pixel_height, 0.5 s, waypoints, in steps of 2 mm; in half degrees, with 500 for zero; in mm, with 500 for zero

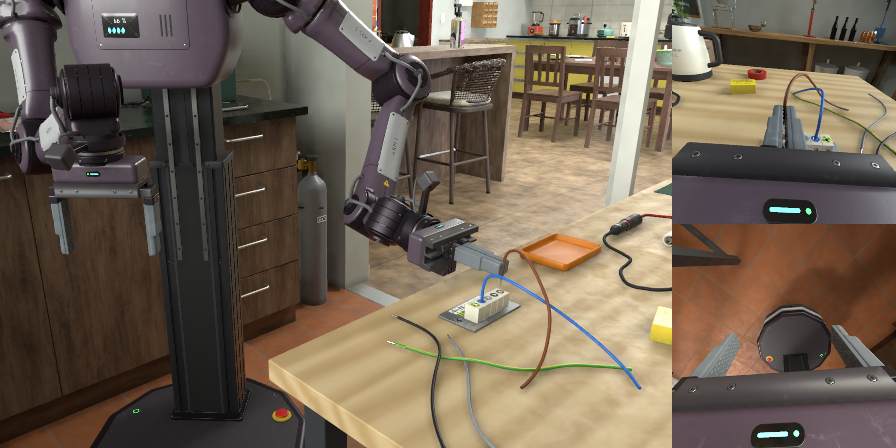R -312 302 787, 0 100 0, -100 0 4, 110. L 226 339 796, 67 7 -74, -74 0 -67, 3. Camera 1222, 0 33 94, 100 0 0

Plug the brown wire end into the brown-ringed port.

R110244460500500500500 L496265441500500500497
